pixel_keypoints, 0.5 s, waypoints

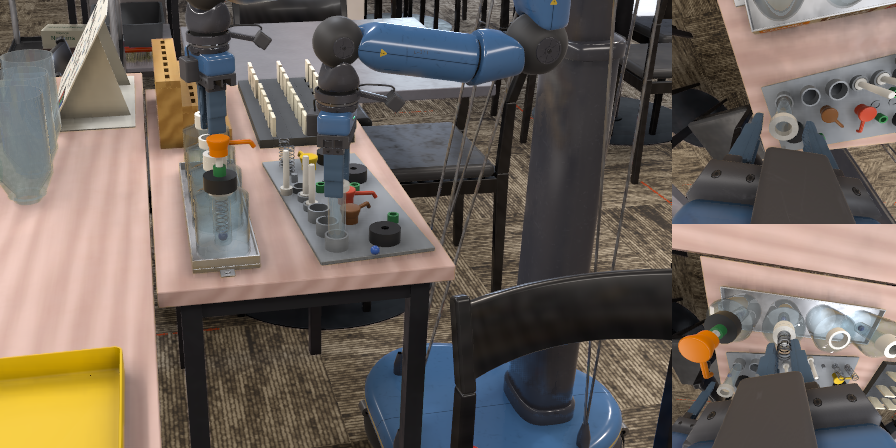R -201 -164 1524, 0 90 43, -50 -37 78, 21. L 2 -67 1475, -1 90 43, 14 -42 89, 58. Base. Camera 697, 1 -90 -43

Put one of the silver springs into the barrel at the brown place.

R374258506382370507374361504 L500327500 B500500500
